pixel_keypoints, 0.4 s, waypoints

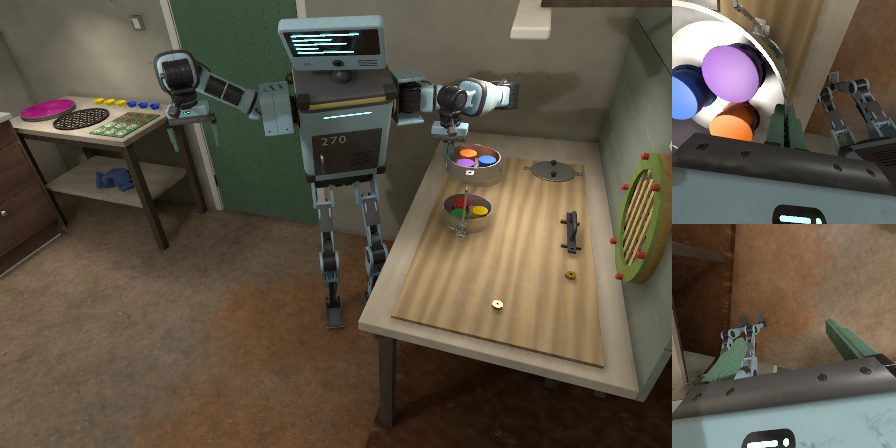R -411 -237 1315, 7 81 58, -99 14 -7, 110. L 380 -224 1507, 8 82 57, -93 -14 34, 3. Base. Camera 973, -7 -81 -58

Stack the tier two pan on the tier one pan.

R351321500 L610375521607422519610423521
